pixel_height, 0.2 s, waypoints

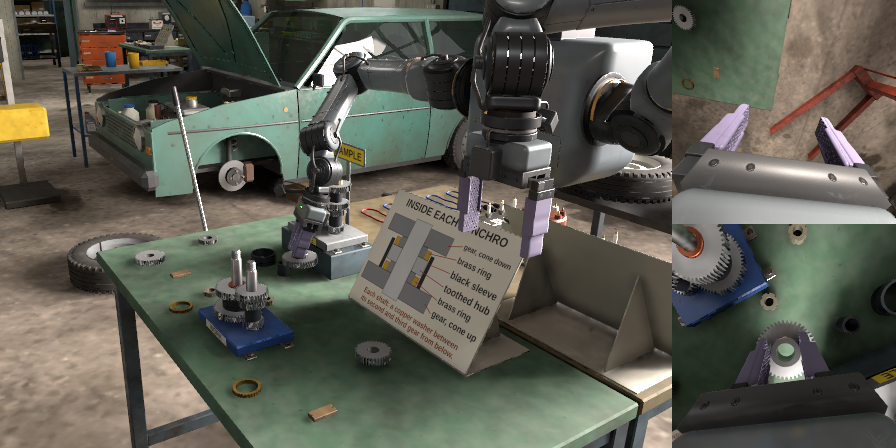R -88 608 1493, -32 94 -9, -29 -1 96, 41. L 208 286 764, 0 100 0, 56 0 -83, 94. Base. Camera 732, 0 34 94, 100 -1 0

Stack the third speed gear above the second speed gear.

R285237165500481500490 L497233446 B500500500
